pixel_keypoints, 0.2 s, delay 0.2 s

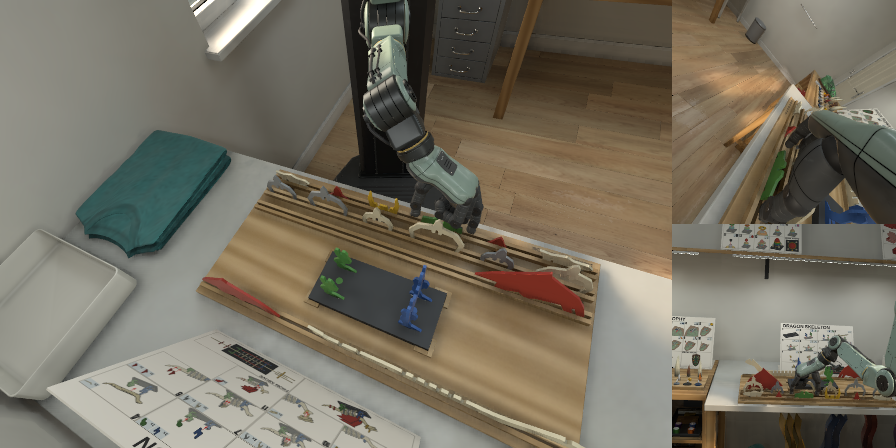R 217 -12 690, 5 70 71, 88 30 -36, 64, tips 20 0 149, 19 113 150, 8 52 89, -13 48 80. Base. Camera 656, -14 -53 -84

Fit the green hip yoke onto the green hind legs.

R616423514587485510624502515t500505500i500493500m500500500r500500500 B500500500
